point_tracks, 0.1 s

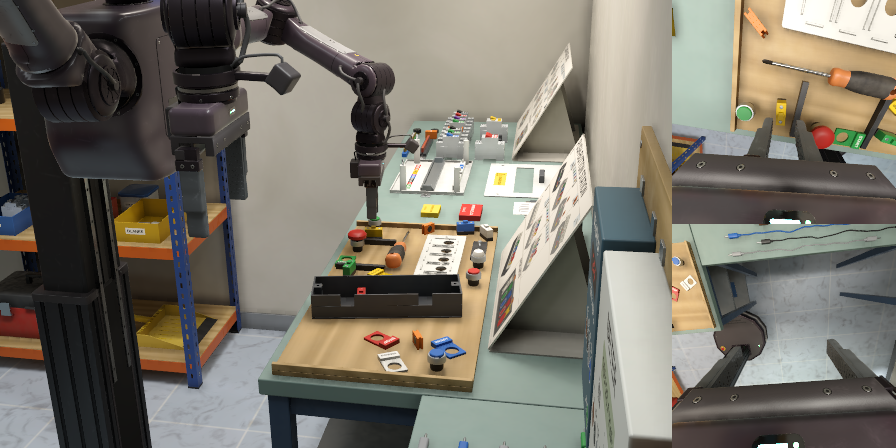R -128 -20 937, 4 93 35, -24 35 -91, 110. L 79 -30 1858, 4 93 35, -13 36 -93, 29. Base. Camera 711, -4 -93 -35
0: (208.1, 97.2, 0.895)
1: (238.4, 186.5, 0.996)
2: (195.4, 226.4, 0.878)
10: (370.4, 156.1, 1.815)
11: (370.6, 213.1, 1.836)
12: (372.5, 205.5, 1.881)
base: (0.000, 0.000, 0.000)

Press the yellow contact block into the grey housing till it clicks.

0: (208.8, 98.0, 0.894)
1: (238.8, 187.2, 0.995)
2: (195.9, 227.3, 0.878)
10: (370.7, 159.3, 1.823)
11: (371.4, 216.0, 1.844)
12: (372.8, 208.1, 1.889)
